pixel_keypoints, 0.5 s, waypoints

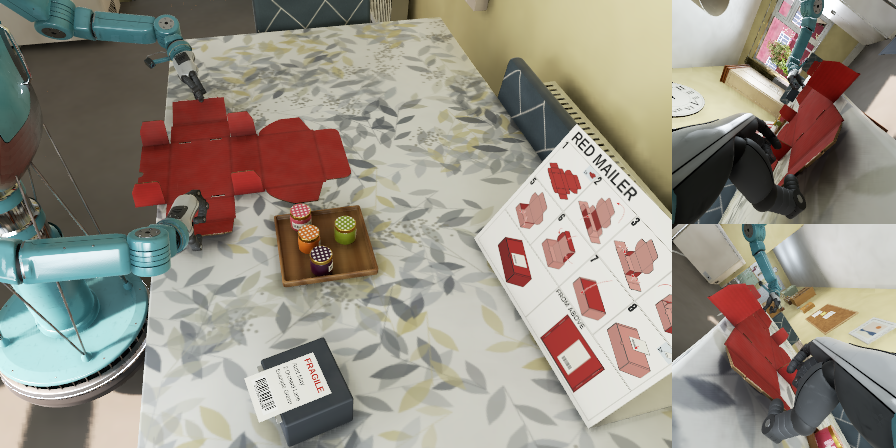R -275 3 1114, 25 29 92, 3 -96 29, 28, tips 16 17 106, 16 77 108, 6 44 74. L -358 -324 1434, 39 84 38, -33 -26 91, 28, tips 16 -18 106, 16 -77 108, 6 -44 75. Base. Camera 831, -1 -70 -71

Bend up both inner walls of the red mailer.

R331437486362477491364448487t501501499i500500500m500500500 L339238466362304461363305465t501499500i500499500m500500500 B500500500
